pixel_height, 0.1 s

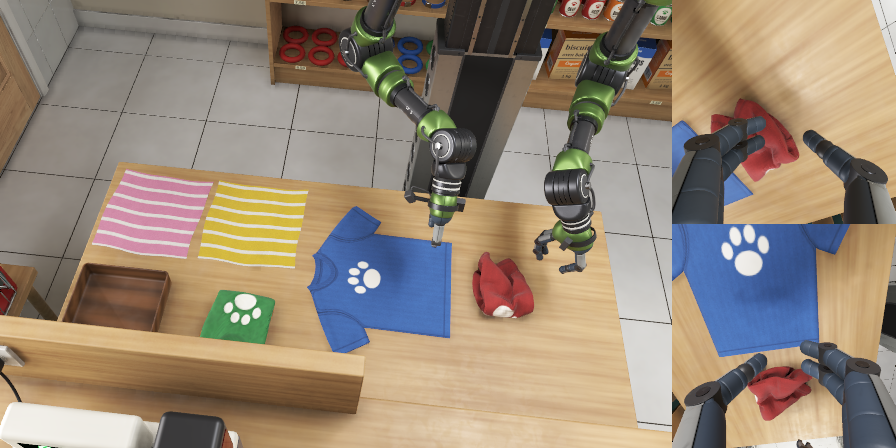R 276 1187 778, 4 100 0, 17 0 99, 36, tips 0 -27 146, 12 26 147, -12 26 147. L 559 1233 735, -5 100 2, 72 5 -69, 40, tips 0 30 145, 12 -28 146, -12 -28 147. Base. Camera 1356, 3 83 56, 100 -4 0

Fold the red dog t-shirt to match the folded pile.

R439234152500493499501t500500500i500501500m500501500 L553255122497526499501t500500500i500500500m500500500
